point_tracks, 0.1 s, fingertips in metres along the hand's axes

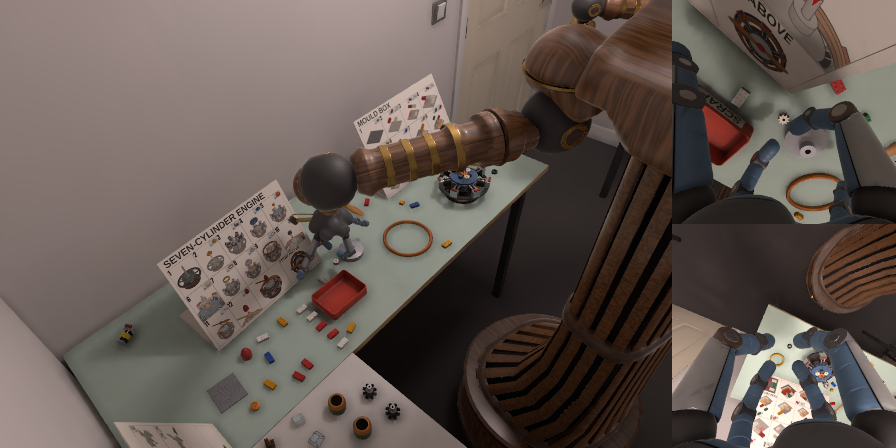R 721 -404 1546, 9 71 70, -90 36 -26, 43, tips 0 -32 179, 32 0 179, 0 31 179, -32 0 179. L -4 86 1511, 8 72 69, -71 -45 55, 26, tips 0 23 163, 143 0 161, 0 -23 163, -144 0 159. Base. Camera 1965, -9 -71 -70
0: (572.1, 59.7, 1.463)
1: (570.3, 92.6, 1.554)
2: (554.8, 98.5, 1.538)
3 thumb: (0.000, -0.032, 0.179)
4 index: (0.032, 0.000, 0.179)
5 middle: (0.000, 0.031, 0.179)
6 ring: (-0.032, 0.000, 0.179)
10: (330.2, 222.9, 1.428)
11: (328.4, 247.3, 1.524)
12: (338.9, 254.3, 1.499)
13 thumb: (0.000, 0.023, 0.163)
14 index: (0.143, 0.000, 0.161)
15 middle: (0.000, -0.023, 0.163)
16 ring: (-0.144, 0.000, 0.159)
base: (0.000, 0.000, 0.000)

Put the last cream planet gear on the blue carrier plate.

0: (572.2, 59.7, 1.463)
1: (570.4, 92.6, 1.554)
2: (554.9, 98.5, 1.538)
5 middle: (0.000, 0.032, 0.179)
10: (330.3, 223.1, 1.429)
11: (328.6, 247.4, 1.524)
12: (339.0, 254.4, 1.499)
13 thumb: (0.000, 0.022, 0.163)
14 index: (0.147, 0.000, 0.157)
15 middle: (0.000, -0.023, 0.162)
16 ring: (-0.146, 0.000, 0.157)
